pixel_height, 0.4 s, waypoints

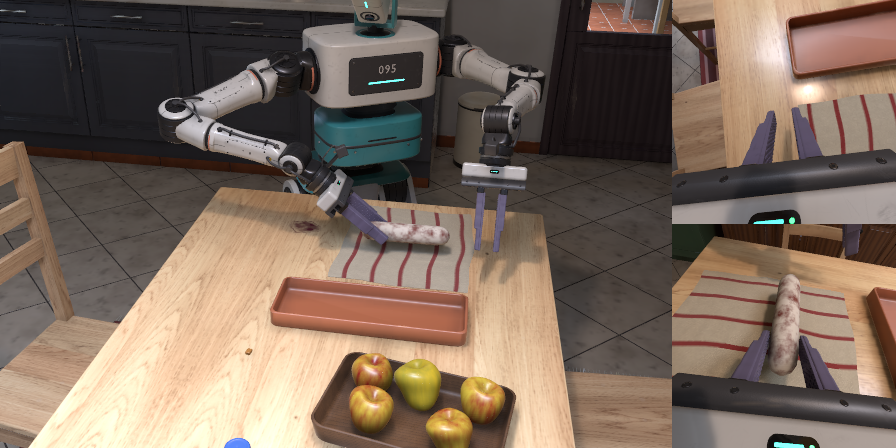R 113 819 1491, 77 63 -14, -18 0 -98, 46. L 318 766 1339, -8 90 -44, -98 0 18, 26. Base. Camera 867, 0 47 88, 100 -1 0

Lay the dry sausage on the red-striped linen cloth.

R381240023500500500520 L486244101 B500500500
